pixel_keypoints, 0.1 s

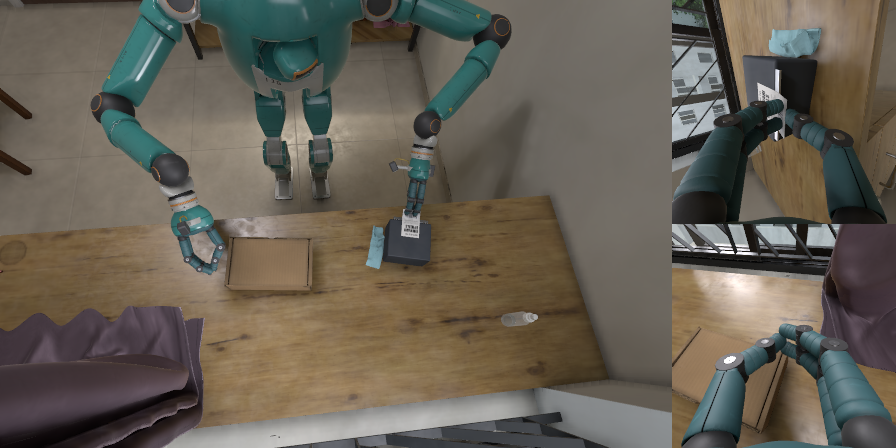R -296 100 806, 26 92 28, -94 31 -15, 0, tips 0 -6 145, 12 3 146, -12 3 146. L 214 -41 978, -12 95 30, 4 -29 95, 0, tips 0 7 145, 12 -8 146, -12 -8 147. Base. Camera 1354, 5 -33 -94

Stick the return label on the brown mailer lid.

R355491500380558501369565499t500501500i500500499m500500499 L581415501573476501574479501t500493497i500506497m500507497 B500500500
